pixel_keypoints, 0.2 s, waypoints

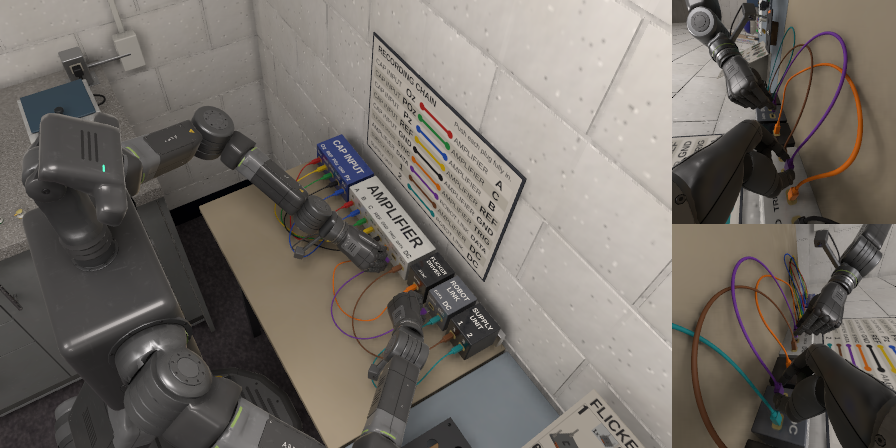R 191 209 1298, 59 11 80, -50 -73 47, 4, tips 14 33 124, 16 59 125, 7 45 63, -11 43 56, -22 41 51. L 111 93 1384, 63 19 75, -50 -65 58, 5, tips 14 -32 124, 16 -59 126, 6 -45 63, -10 -43 56, -22 -42 51. Base. Camera 1209, 0 -60 -80

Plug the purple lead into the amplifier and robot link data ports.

R554633500582636501578627499t501507498i501494498m500500500r500500500l501500500 L514544500542551498545558502t502492498i501508498m500500500r500500500l500500500 B500500500
